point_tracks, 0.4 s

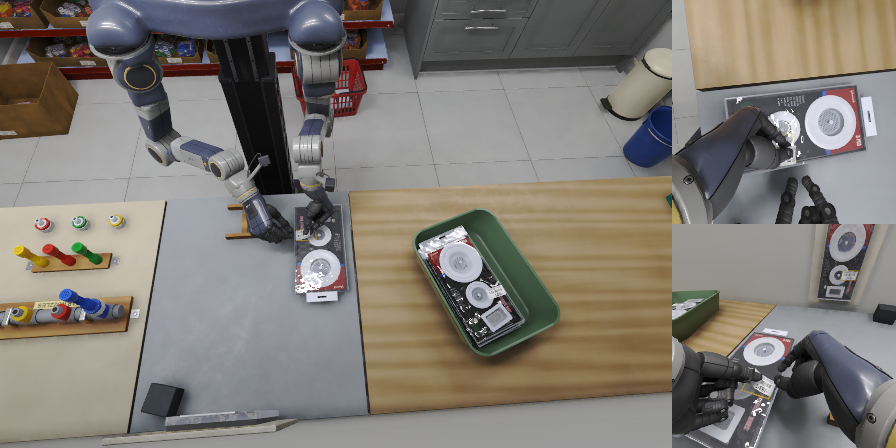R -127 23 981, 63 43 64, 6 80 -59, 0, tips 15 36 124, 16 57 125, 6 44 74, -10 40 66, -22 39 59. L -75 18 1006, -47 83 30, -72 -16 -68, 0, tips 15 -41 125, 17 -52 126, 6 -44 64, -10 -42 57, -22 -41 52. Base. Camera 951, 2 -45 -89
0: (253.0, 211.4, 0.903)
1: (287.8, 228.5, 0.987)
2: (287.7, 234.6, 0.975)
3: (0.015, 0.036, 0.124)
4: (0.016, 0.057, 0.125)
5: (0.006, 0.044, 0.074)
6: (-0.010, 0.040, 0.066)
7: (-0.022, 0.039, 0.059)
10: (327.8, 192.4, 0.971)
11: (304.9, 229.2, 1.000)
12: (310.4, 230.2, 1.013)
13: (0.015, -0.041, 0.125)
14: (0.017, -0.052, 0.126)
15: (0.006, -0.044, 0.064)
16: (-0.010, -0.042, 0.057)
17: (-0.022, -0.041, 0.052)
base: (0.000, 0.000, 0.000)

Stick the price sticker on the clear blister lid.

0: (253.1, 211.3, 0.903)
1: (287.9, 228.3, 0.987)
2: (287.8, 234.5, 0.974)
3: (0.015, 0.037, 0.124)
7: (-0.021, 0.039, 0.059)
10: (329.3, 193.3, 0.975)
11: (306.5, 229.9, 1.004)
12: (312.0, 230.9, 1.018)
13: (0.017, -0.052, 0.122)
14: (0.018, -0.047, 0.124)
16: (-0.010, -0.043, 0.057)
17: (-0.021, -0.041, 0.052)
